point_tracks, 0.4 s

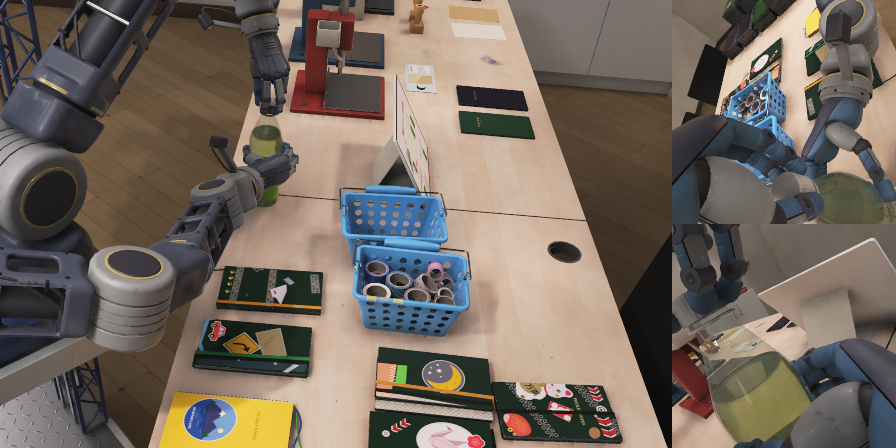R -127 -134 1355, -24 -46 85, 97 -9 23, 52, tips 15 8 105, 17 72 105, 3 72 105, -11 72 102. L -123 -208 1300, -7 79 61, -47 -57 68, 17, tips 17 -25 104, 21 -51 104, 3 -58 105, -8 -36 47. Camera 839, 7 -79 -61
0: (276.0, 175.8, 1.252)
1: (244.7, 150.2, 1.346)
2: (284.2, 147.6, 1.363)
3: (0.015, 0.008, 0.105)
4: (0.017, 0.072, 0.105)
5: (0.003, 0.072, 0.105)
6: (-0.011, 0.072, 0.102)
10: (265.2, 38.2, 1.227)
11: (260.1, 98.3, 1.313)
12: (268.8, 108.1, 1.288)
13: (0.017, -0.025, 0.104)
14: (0.021, -0.051, 0.104)
15: (0.003, -0.058, 0.105)
16: (-0.008, -0.036, 0.047)

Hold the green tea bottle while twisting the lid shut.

0: (276.2, 175.8, 1.252)
1: (248.3, 150.1, 1.348)
2: (279.5, 147.8, 1.361)
3: (0.012, 0.045, 0.095)
4: (0.018, 0.051, 0.102)
5: (0.003, 0.063, 0.104)
6: (-0.010, 0.068, 0.102)
10: (265.7, 38.6, 1.228)
11: (262.7, 100.8, 1.308)
12: (266.9, 106.2, 1.294)
13: (0.009, -0.061, 0.084)
14: (0.018, -0.039, 0.099)
15: (0.004, -0.034, 0.093)
16: (-0.008, -0.035, 0.047)
